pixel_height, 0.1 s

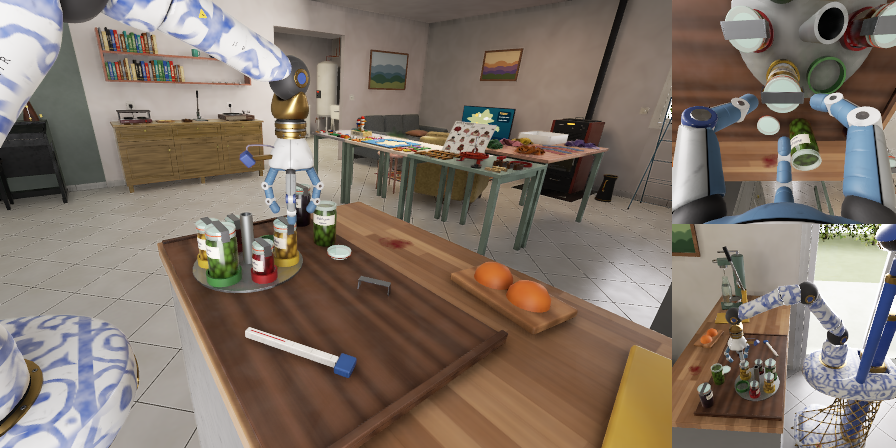R -83 239 652, 0 100 0, -8 0 100, 67, tips 0 -41 146, 36 21 147, -35 21 147. Base. Camera 366, 1 38 93, 100 -3 0

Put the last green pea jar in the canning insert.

R299201138500503500501t500500500i500501500m499500500 B500500500
